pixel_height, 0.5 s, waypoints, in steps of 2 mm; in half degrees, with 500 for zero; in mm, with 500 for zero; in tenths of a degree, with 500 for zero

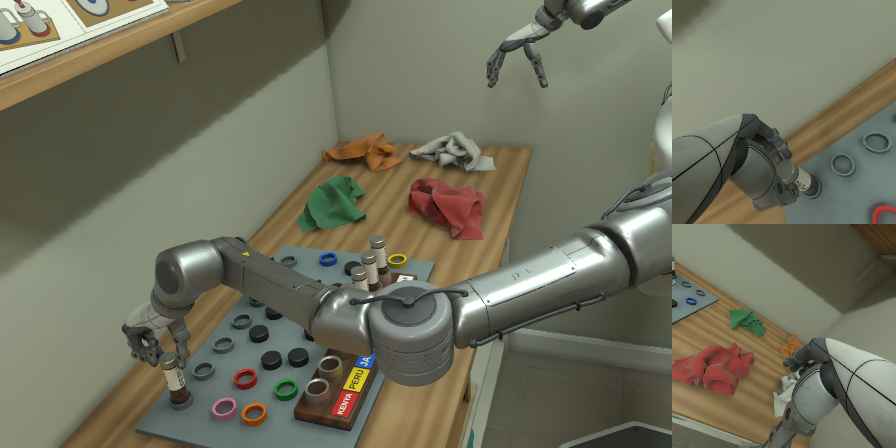R 378 500 1492, 0 100 0, -87 0 49, 104, tips 9 -10 133, 25 112 135, 7 113 135, -11 113 131. L -369 687 823, 0 100 0, 93 0 -37, 35, tips 14 -24 134, 26 -76 136, 7 -75 135, -11 -44 71. Base. Camera 1602, -6 49 87, 99 12 0

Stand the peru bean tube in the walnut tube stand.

R516081551 L168361453500500501470t502477494i499514497m499513496r500500498 B500499500
